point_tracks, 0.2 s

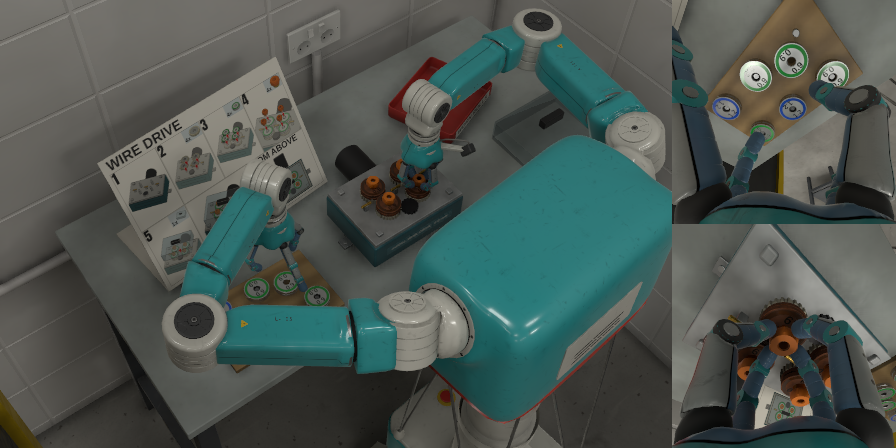R 166 -91 1725, 1 60 80, -84 44 -32, 22, tips 0 -19 123, 18 0 123, 0 17 123, -18 0 124. L -113 59 1590, 1 59 80, 81 -48 34, 60, tips 0 37 124, 93 0 111, 0 -36 123, -92 0 112. Base. Camera 1453, -1 -60 -80
0: (422.2, 137.3, 1.628)
1: (426.1, 173.2, 1.732)
2: (409.1, 182.2, 1.718)
3: (0.000, -0.019, 0.123)
4: (0.018, 0.000, 0.123)
5: (0.000, 0.017, 0.123)
6: (-0.018, 0.000, 0.124)
10: (269.3, 216.0, 1.493)
11: (291.9, 244.4, 1.604)
12: (255.8, 265.7, 1.576)
13: (0.000, 0.037, 0.124)
14: (0.093, 0.000, 0.111)
15: (0.000, -0.036, 0.123)
16: (-0.092, 0.000, 0.112)
base: (0.000, 0.000, 0.000)

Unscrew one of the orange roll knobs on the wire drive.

0: (422.4, 137.2, 1.628)
1: (428.6, 174.2, 1.729)
2: (407.1, 181.1, 1.719)
3: (0.000, -0.022, 0.123)
4: (0.021, 0.000, 0.123)
5: (0.000, 0.020, 0.123)
6: (-0.021, 0.000, 0.124)
10: (269.3, 216.1, 1.493)
11: (292.0, 244.4, 1.603)
12: (255.8, 265.8, 1.576)
14: (0.096, 0.000, 0.108)
15: (0.000, -0.037, 0.123)
16: (-0.096, 0.000, 0.108)
